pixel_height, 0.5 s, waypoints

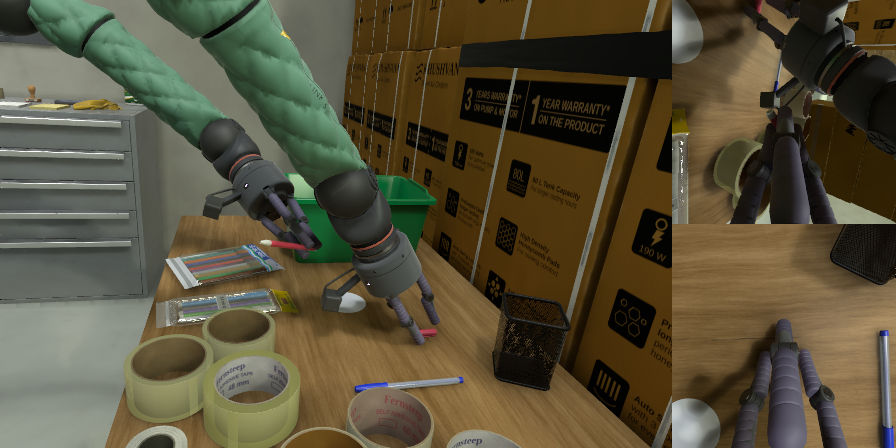R 148 341 564, 52 85 12, 60 -26 -75, 34. L -24 237 591, 64 47 -61, 58 -81 -2, 13. Camera 361, 2 32 95, 100 -7 0

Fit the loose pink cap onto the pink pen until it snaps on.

R418321026500502503502 L307244125500499499488
